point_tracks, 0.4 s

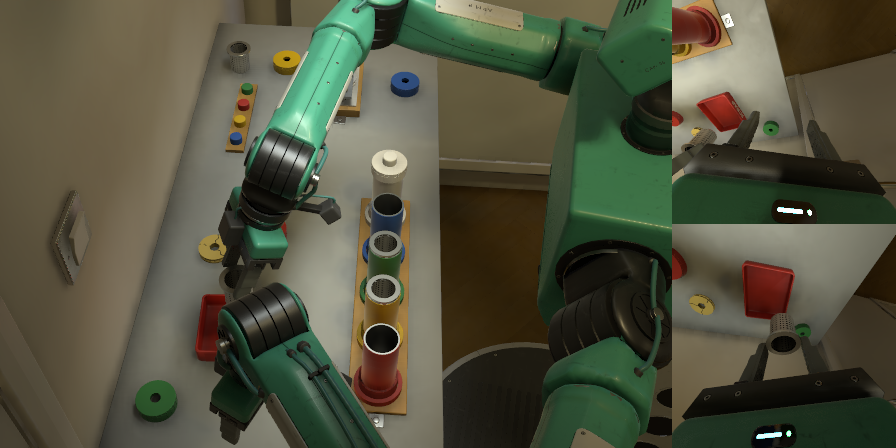R -140 71 1108, -34 70 63, 34 72 -61, 49. L -105 222 959, -16 58 80, -48 67 -57, 71. Camera 1085, 1 -65 -76
0: (259.8, 213.7, 1.032)
1: (229.0, 255.7, 1.129)
2: (242.1, 292.9, 1.087)
10: (255.8, 363.2, 0.863)
11: (227.5, 436.7, 0.933)
12: (268.1, 377.1, 0.985)

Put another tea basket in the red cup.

0: (329.6, 215.3, 0.993)
1: (290.8, 262.4, 1.086)
2: (311.3, 298.6, 1.047)
10: (255.8, 363.1, 0.863)
11: (227.4, 436.7, 0.933)
12: (268.0, 377.1, 0.985)
